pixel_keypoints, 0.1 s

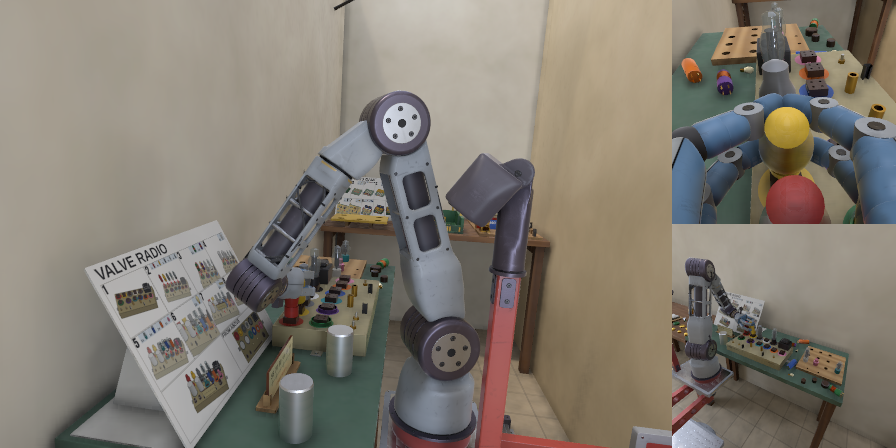R -89 133 1020, 23 10 97, 97 9 -24, 0, tips 19 -5 142, 18 4 141, -18 21 146, -18 -19 146. Base. Camera 426, 4 -98 -18

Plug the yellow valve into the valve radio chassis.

R444591504456587504466589503t500519488i500473481m500455472r500544474 B500500500
